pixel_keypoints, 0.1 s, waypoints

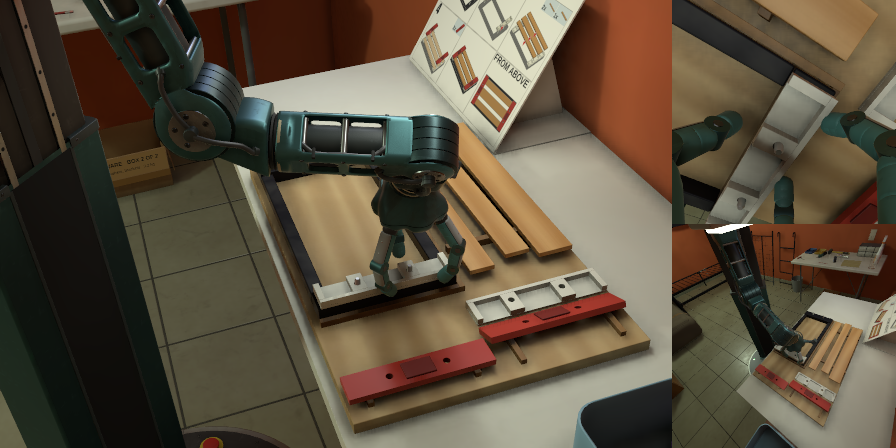R 103 62 1131, 7 81 58, 29 54 -79, 74, tips 0 -48 152, 38 22 153, -38 22 153. Base. Camera 1590, -7 -80 -59

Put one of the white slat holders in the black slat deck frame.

R572459500562537499585595502t500503501i499500499m501500499 B501500500
